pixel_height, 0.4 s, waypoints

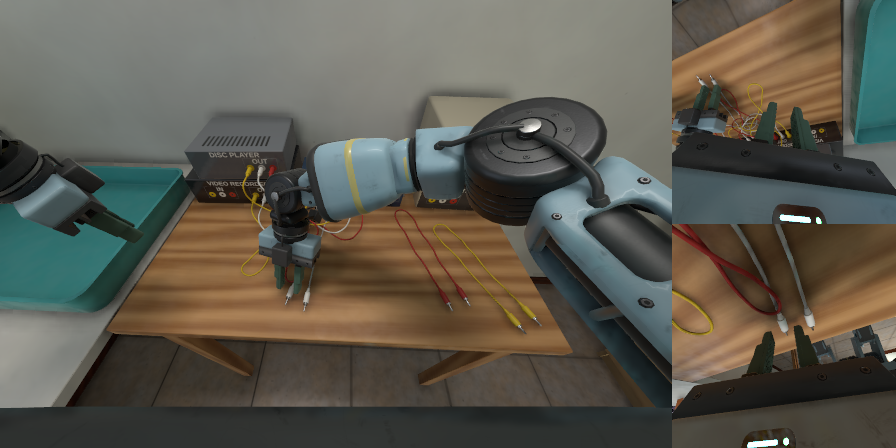R -100 445 218, -12 91 -40, 96 0 -29, 29. L -336 278 230, 14 97 20, -82 0 57, 21. Base. Head 0 49. Camera 481, 0 75 66, 100 0 0

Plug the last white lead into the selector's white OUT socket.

R290289013500498500500 L126229204 B500500500
